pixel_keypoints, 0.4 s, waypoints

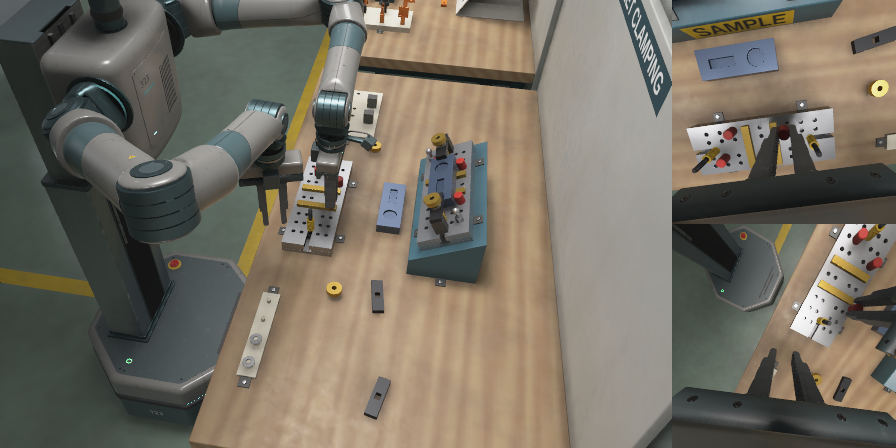R -133 -15 1307, -1 69 72, 99 -11 11, 27. L -11 -60 1441, -1 69 73, -17 71 -68, 20. Base. Camera 1936, 1 -69 -72

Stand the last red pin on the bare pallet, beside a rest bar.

R432439499425501499447498499 L495416505494477509495468500 B500500500
